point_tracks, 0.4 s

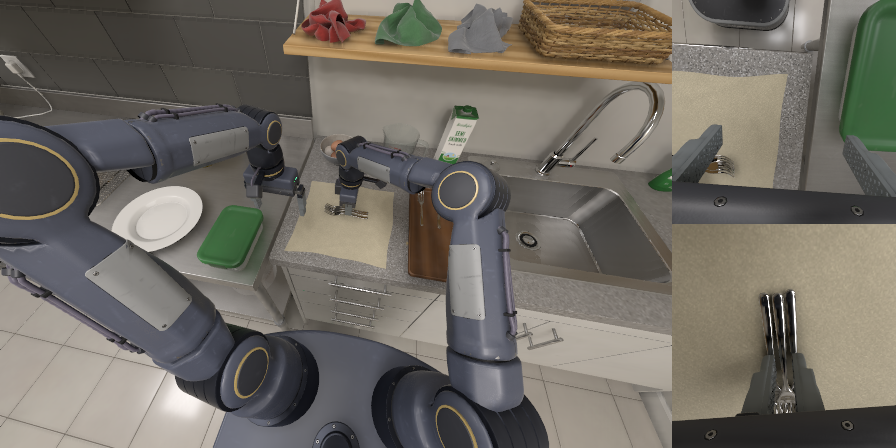R 43 -48 796, 0 59 81, -19 79 -58, 15. L -144 -44 627, 0 59 81, -98 -17 12, 110. Base. Head 11 54. Camera 636, 0 -59 -81
0: (349.9, 181.4, 0.699)
1: (348.9, 204.2, 0.806)
2: (347.2, 212.2, 0.786)
10: (268.9, 169.9, 0.530)
11: (255.5, 201.7, 0.635)
12: (303.5, 209.8, 0.619)
base: (0.000, 0.000, 0.000)
head: (0.199, 0.937)

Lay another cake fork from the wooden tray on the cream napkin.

0: (350.1, 180.6, 0.696)
1: (349.2, 202.9, 0.805)
2: (347.2, 212.3, 0.781)
10: (268.9, 169.9, 0.530)
11: (255.4, 201.7, 0.635)
12: (303.4, 209.8, 0.619)
